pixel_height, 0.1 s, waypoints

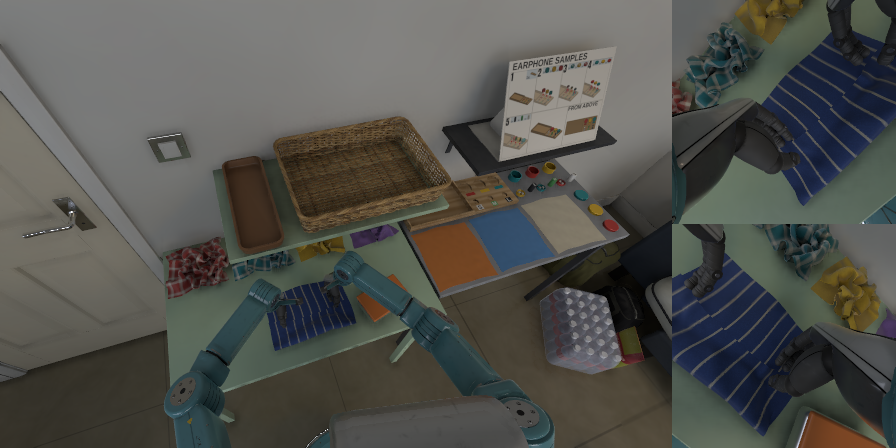R 57 1056 434, 12 88 -47, -39 47 79, 18, tips 15 31 124, 21 63 125, 4 63 125. L -105 1056 366, 20 88 -44, 18 -47 -86, 21, tips 15 -29 124, 21 -65 125, 4 -65 125. Base. Camera 1095, 5 81 58, 100 -6 0

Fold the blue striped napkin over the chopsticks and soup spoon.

R333300042502503502504t500497500i501503500m500503500 L282319042504498501503t500502500i500498500m500498500 B500500500
